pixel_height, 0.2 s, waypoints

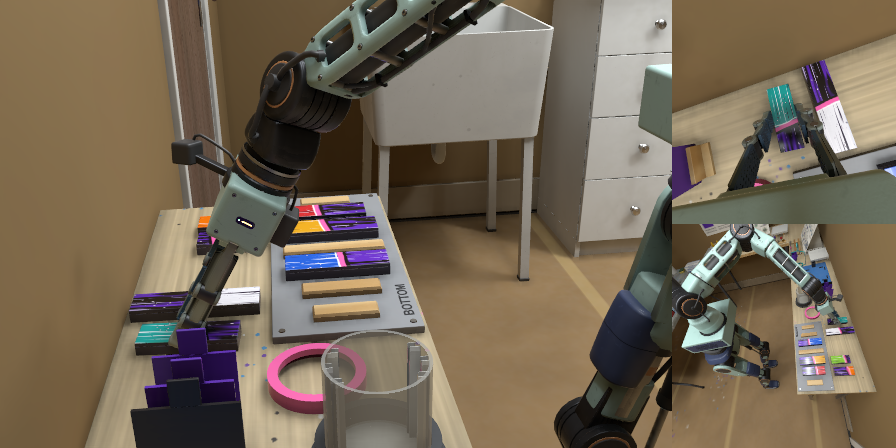R -172 426 710, -49 87 -1, -2 0 100, 39. Base. Camera 457, -1 41 91, 100 4 0

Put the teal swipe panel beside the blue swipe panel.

R189305047500500500490 B500500500
